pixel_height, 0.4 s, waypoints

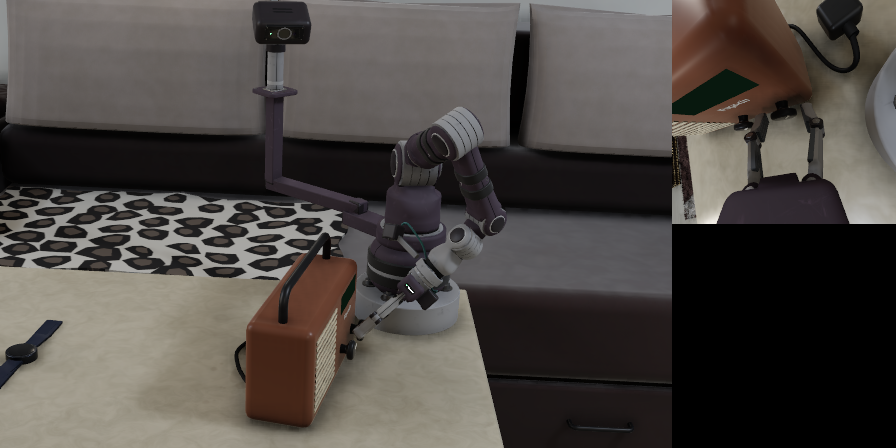R 71 620 1253, -70 71 -6, 22 30 93, 42. Camera 667, 1 35 94, 100 -4 0

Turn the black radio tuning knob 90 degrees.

R365325048541501490500
